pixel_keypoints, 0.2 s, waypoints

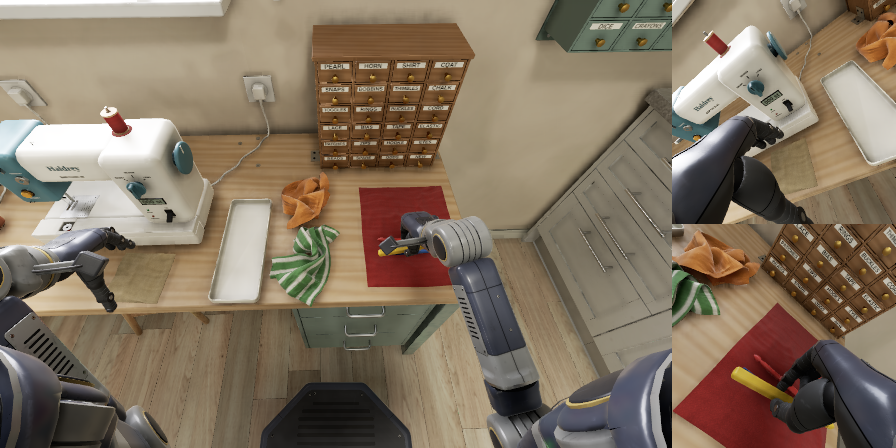R 163 53 687, 0 57 82, -12 -82 57, 2, tips 15 35 124, 16 58 125, 7 45 63, -10 43 56, -22 42 51. L -379 85 517, 0 57 82, 17 81 -56, 96, tips 15 12 123, 21 -106 124, 4 -106 125, -13 -107 122, -28 -104 102. Base. Head 0 55. Camera 903, 0 -57 -82

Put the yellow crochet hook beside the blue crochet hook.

R582500548571547544570539538t501514496i502487496m500500500r500500500l501499500 L234516500275619501291529500 B500500500
